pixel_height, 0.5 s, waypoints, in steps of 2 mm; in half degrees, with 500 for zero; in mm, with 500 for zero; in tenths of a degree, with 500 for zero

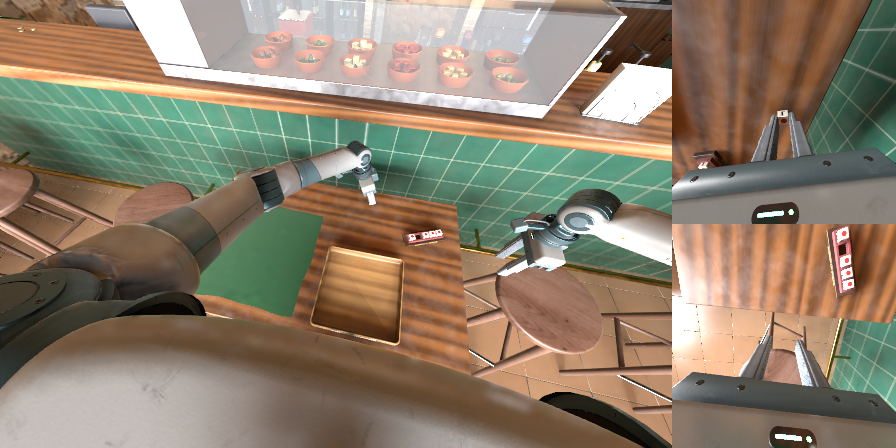R 482 612 249, 0 100 0, 26 0 97, 44. L 148 738 586, 31 95 5, -16 0 99, 19. Base. Camera 1543, 0 85 53, 100 0 0

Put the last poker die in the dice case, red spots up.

R502262466 L372195414500500500492 B500500500
